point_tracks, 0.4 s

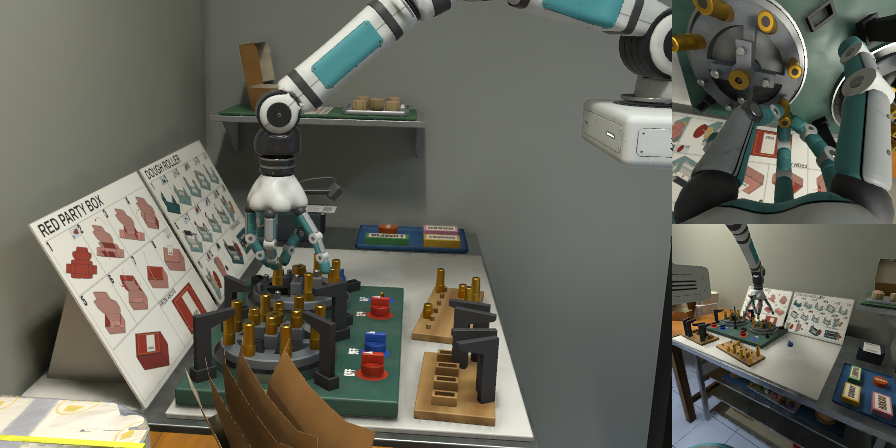R -101 60 1373, -2 97 24, -74 15 -66, 11, tips 0 -13 147, 90 -29 145, 8 12 147, -8 11 147, -93 -30 144. Base. Camera 525, 2 -97 -24
0: (276.4, 189.6, 1.344)
1: (283.5, 256.4, 1.383)
2: (269.3, 259.6, 1.363)
3: (0.000, -0.013, 0.147)
4: (0.090, -0.029, 0.145)
5: (0.008, 0.012, 0.147)
6: (-0.008, 0.011, 0.147)
7: (-0.093, -0.030, 0.144)
base: (0.000, 0.000, 0.000)

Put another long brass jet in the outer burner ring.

0: (276.7, 193.2, 1.346)
1: (281.0, 260.4, 1.381)
2: (271.9, 262.5, 1.368)
3: (0.000, -0.003, 0.141)
5: (0.002, 0.003, 0.142)
6: (-0.003, 0.005, 0.142)
